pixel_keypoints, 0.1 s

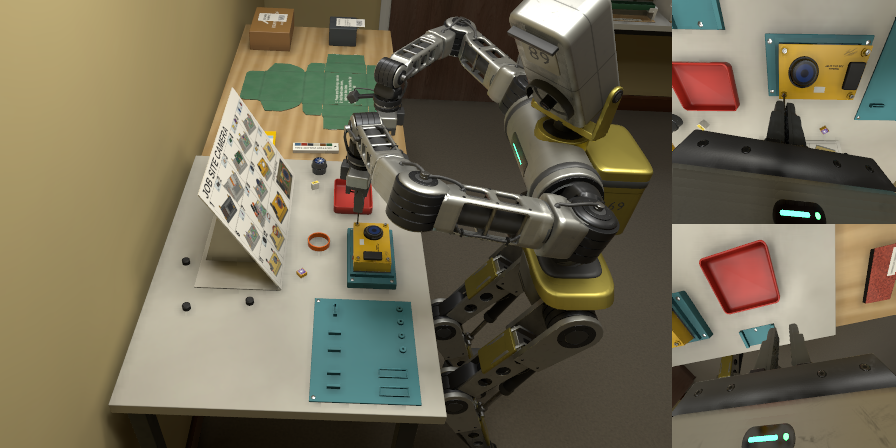R 118 -196 1454, -4 75 66, 2 -66 75, 16. L 52 -42 1291, -4 74 67, -23 64 -73, 2. Base. Camera 942, 4 -74 -67

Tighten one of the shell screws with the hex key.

R549324500 L525408500520474503524469497 B500500500
